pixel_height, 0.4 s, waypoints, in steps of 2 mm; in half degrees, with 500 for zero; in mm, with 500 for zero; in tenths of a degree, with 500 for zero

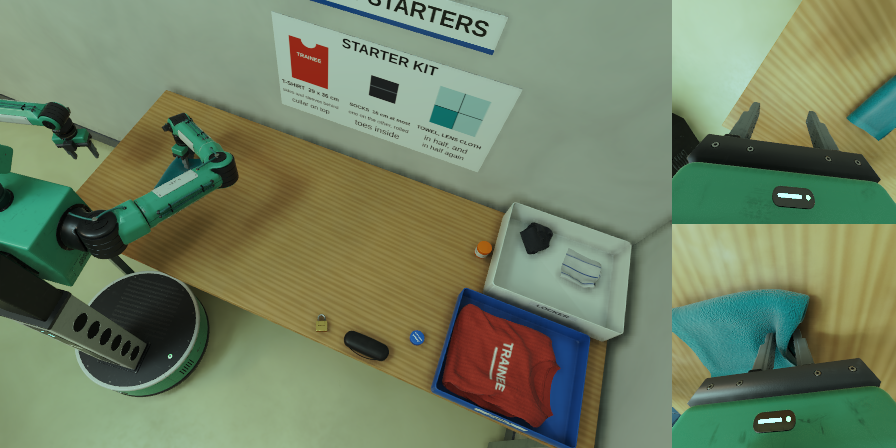R -578 1463 1085, -8 99 -15, 37 17 91, 26. L -914 1312 1003, 1 100 0, 100 -1 8, 69. Base. Camera 2303, 2 88 48, 100 -3 0

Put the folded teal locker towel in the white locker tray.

R188163419495500502492 L084154496 B500500500
